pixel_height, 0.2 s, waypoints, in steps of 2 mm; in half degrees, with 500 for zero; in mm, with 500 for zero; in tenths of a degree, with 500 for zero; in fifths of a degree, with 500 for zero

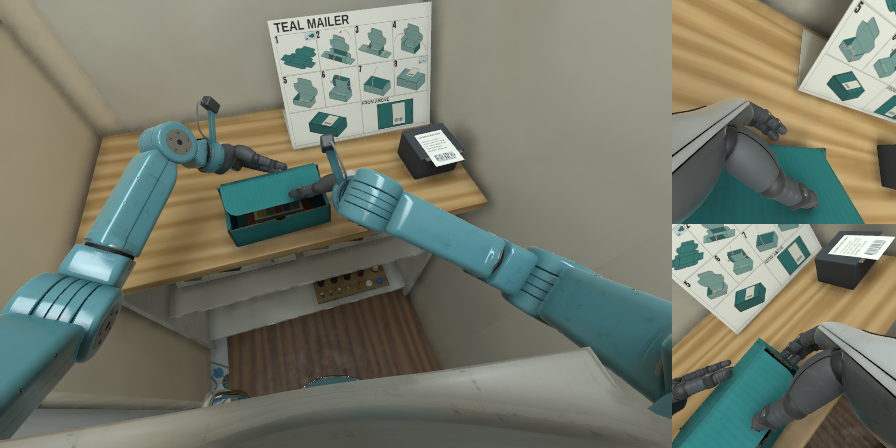R -47 432 373, -77 54 34, 60 45 66, 80, tips 15 -1 126, 21 95 125, 4 95 126. L -132 460 459, 92 40 5, 33 -67 -66, 82, tips 15 2 125, 21 -95 126, 4 -95 125. Base. Head -8 57. Camera 1396, 0 83 55, 100 0 0

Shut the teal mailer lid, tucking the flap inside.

R312187481500500500498t498502499i500500500m500500500 L277166467500500500499t499499499i500501500m500500500 B500500500 E501500
